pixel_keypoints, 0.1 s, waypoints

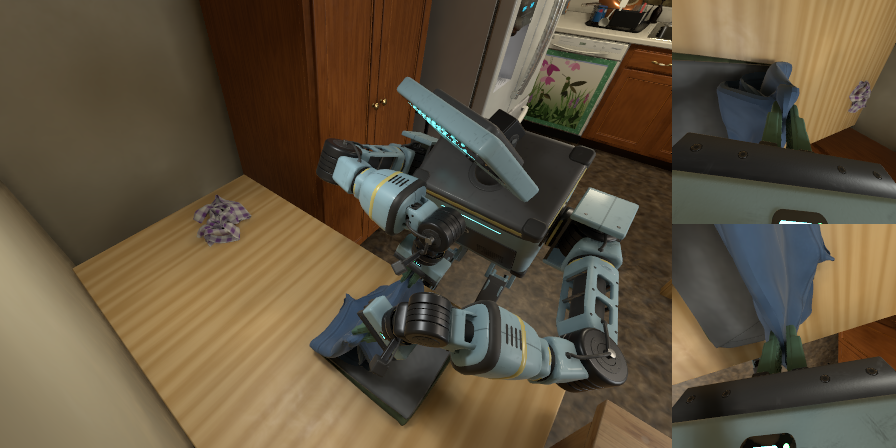R 176 137 812, -15 61 78, -74 -59 32, 8. L 52 233 708, -47 37 80, -58 -81 3, 7. Base. Camera 1644, -2 -72 -69

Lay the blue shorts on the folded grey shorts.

R598567509583608509577600506 L571679513531680508537692508 B501500500
